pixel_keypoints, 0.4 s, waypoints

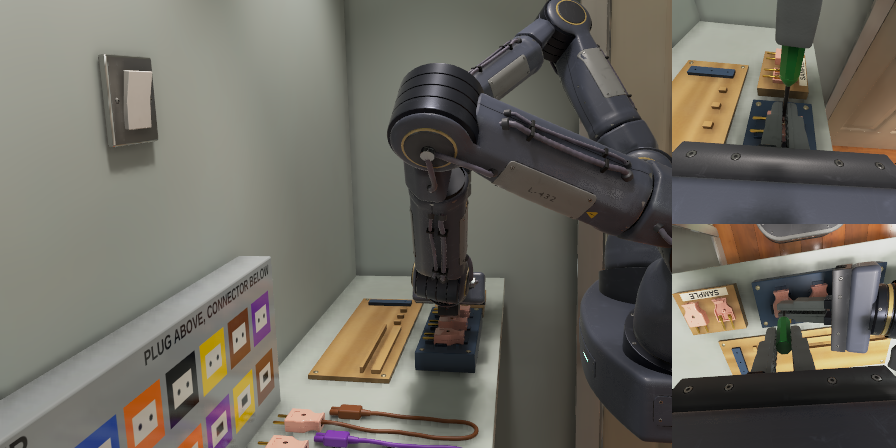R 201 30 1197, 4 98 18, -30 19 -94, 15. L 205 123 1210, 25 22 95, 97 0 -25, 4. Base. Camera 417, -5 -98 -18

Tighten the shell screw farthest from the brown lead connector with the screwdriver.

R615423502617525496615528507 L610592502625606501609606502 B500500500
